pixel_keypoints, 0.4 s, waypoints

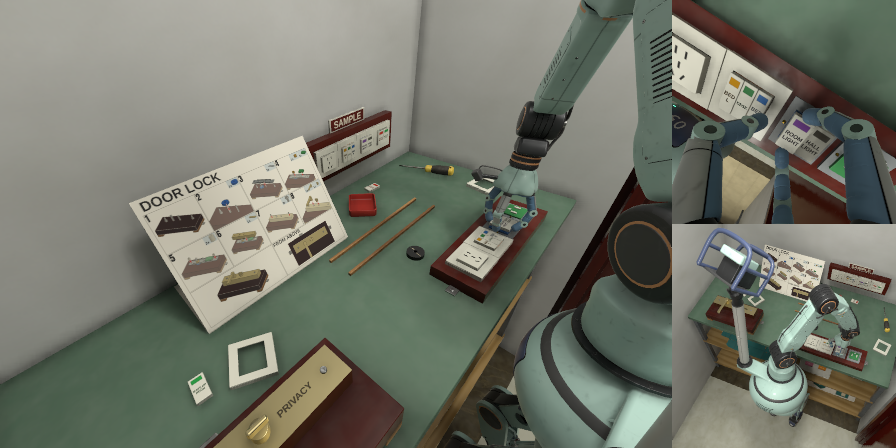R 419 -3 769, -7 87 49, 70 -30 64, 49, tips 0 -29 145, 31 15 146, -31 14 146. Base. Camera 547, -6 -80 -60

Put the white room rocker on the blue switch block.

R679433504659503510666494497t500500500i492499499m508499499 B500500500
